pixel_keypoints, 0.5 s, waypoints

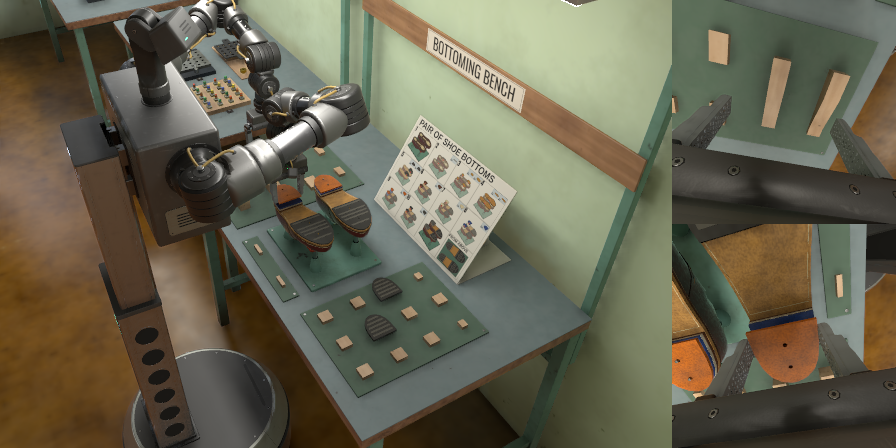R -138 -86 1848, 0 75 66, -87 32 -37, 70. L -207 -248 1993, 0 75 66, -87 32 -37, 108. Base. Camera 1315, 0 -75 -66

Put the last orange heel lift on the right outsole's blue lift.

R449407502464452502439465503 L430328500 B500500500
